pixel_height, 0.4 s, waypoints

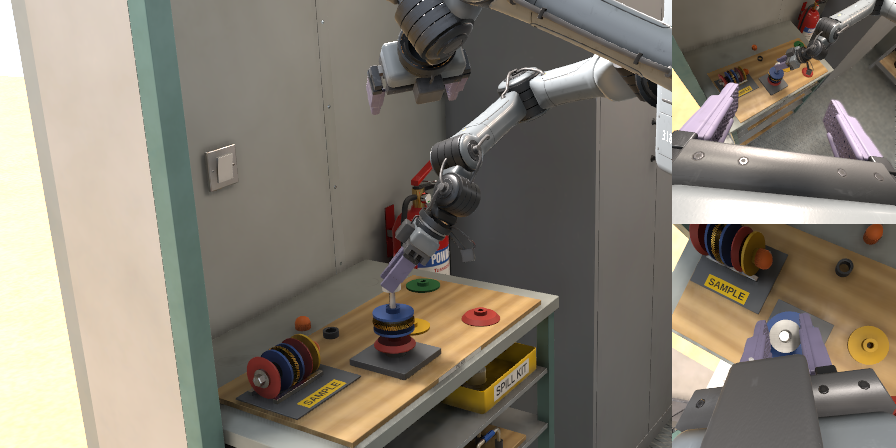R 56 653 1687, -63 77 3, 4 0 100, 34. L 86 222 1244, -8 54 84, 99 -9 14, 94. Base. Camera 835, -2 30 95, 100 7 0

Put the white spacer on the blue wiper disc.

R390296147500500500466 L412094613
